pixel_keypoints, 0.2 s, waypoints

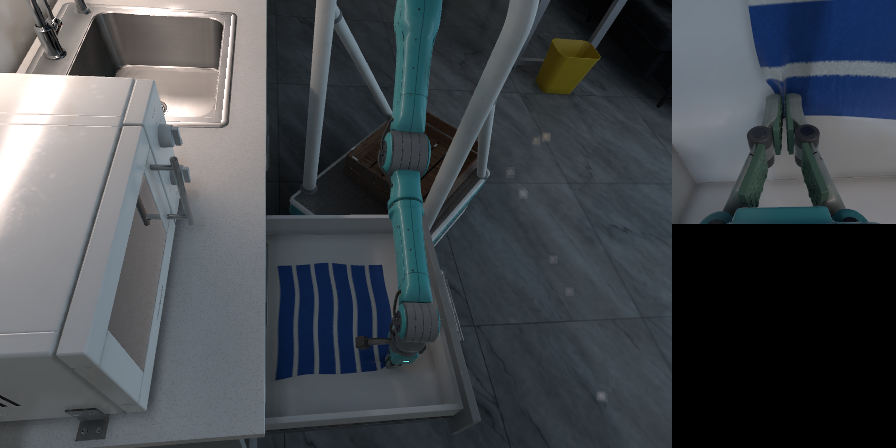R 134 330 1014, -11 59 80, -7 -81 58, 2. Camera 1629, 11 -59 -80

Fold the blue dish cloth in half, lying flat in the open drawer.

R567667493556700496555690492
